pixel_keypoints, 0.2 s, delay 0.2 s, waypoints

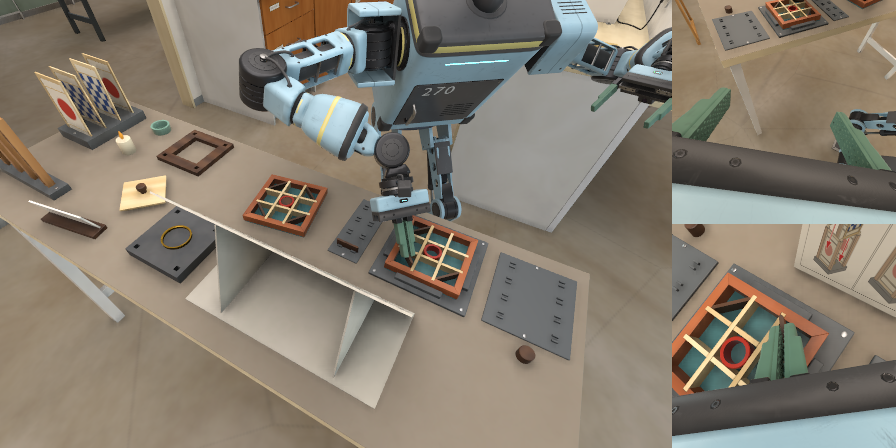R 150 56 712, 18 98 10, -96 20 -19, 4. L 681 -264 808, -71 70 6, -48 -54 69, 110. Base. Camera 623, 1 -66 -75

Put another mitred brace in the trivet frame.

R560464520572545519565548521 L821279500 B500500500
